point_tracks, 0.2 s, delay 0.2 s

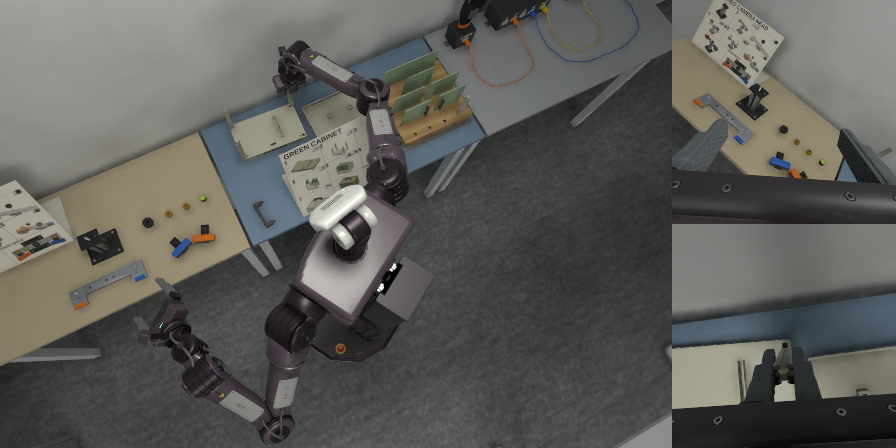R -180 -515 1648, -15 -3 99, 92 -38 12, 15. L -485 202 1142, -69 -47 55, 51 -86 -9, 110. Base. Camera 2406, 2 -27 -96
0: (288.5, 76.6, 1.530)
1: (282.8, 87.7, 1.646)
2: (291.6, 84.5, 1.650)
10: (171.3, 327.8, 1.076)
11: (160.7, 279.2, 1.136)
12: (137.3, 321.2, 1.148)
base: (0.000, 0.000, 0.000)

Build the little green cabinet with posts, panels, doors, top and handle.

0: (287.4, 77.5, 1.547)
1: (283.7, 87.7, 1.664)
2: (288.7, 85.9, 1.667)
10: (171.0, 327.6, 1.076)
11: (160.4, 279.0, 1.137)
12: (137.0, 321.0, 1.148)
